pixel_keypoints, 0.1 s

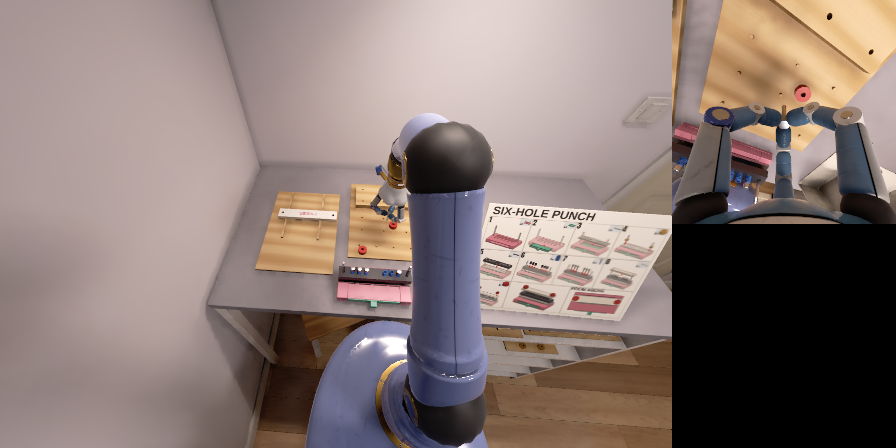R 167 -29 806, 0 57 82, 100 6 -4, 8, tips 0 -12 132, 10 6 132, -11 6 132. Base. Head 5 52. Camera 704, 0 -62 -78

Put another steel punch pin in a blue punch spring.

R560468442550506448556507448t500505497i493496495m507497496 B500500500 E500499
